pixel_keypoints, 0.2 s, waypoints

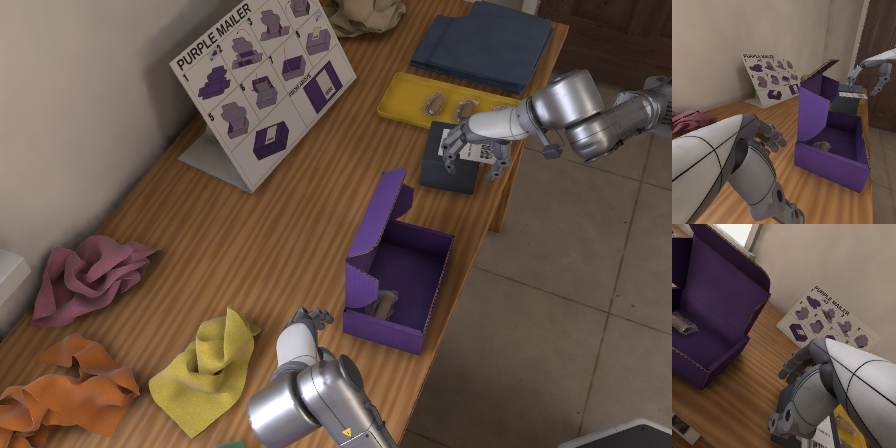R 247 -97 1284, -10 61 79, -94 -31 12, 52, tips 13 17 134, 24 85 136, 7 85 135, -11 86 131. L 2 195 1097, 49 26 83, 43 76 -49, 89, tips 10 2 134, 25 -103 135, 6 -104 135, -12 -104 131. Base. Camera 1832, -1 -64 -77

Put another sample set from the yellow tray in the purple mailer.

R647317532649397530610378530t500499500i500501500m500500500r500500500 L459672500514730501485646499t500499500i500500500m500500500r500500500 B501500500
